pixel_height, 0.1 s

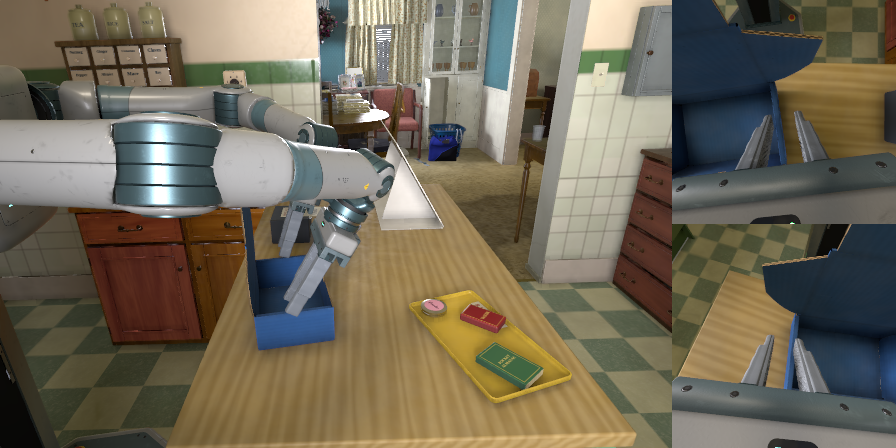R -88 414 637, -52 85 -11, -17 2 98, 32. L -132 425 883, -33 94 -2, -17 -4 98, 35. Base. Camera 523, -1 39 92, 100 3 0

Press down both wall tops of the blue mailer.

R291306094495500499497 L281247094503499502495 B500500500
